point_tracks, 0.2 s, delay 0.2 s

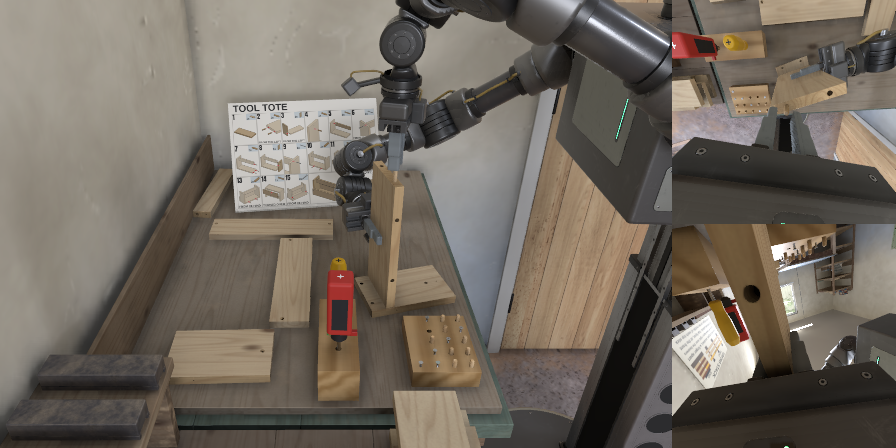R 98 27 1070, 27 49 -83, 96 -13 24, 18. L 107 -114 947, 0 86 51, 28 -49 83, 20. Base. Camera 741, 1 -86 -51
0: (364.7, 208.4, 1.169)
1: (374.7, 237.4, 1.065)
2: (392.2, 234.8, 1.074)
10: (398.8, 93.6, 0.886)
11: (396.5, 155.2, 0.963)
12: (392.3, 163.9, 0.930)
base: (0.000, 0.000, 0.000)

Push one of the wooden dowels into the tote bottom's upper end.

0: (364.6, 208.2, 1.168)
1: (378.8, 236.9, 1.067)
2: (388.1, 235.5, 1.072)
10: (396.5, 107.5, 0.887)
11: (394.5, 168.0, 0.965)
12: (390.2, 177.1, 0.932)
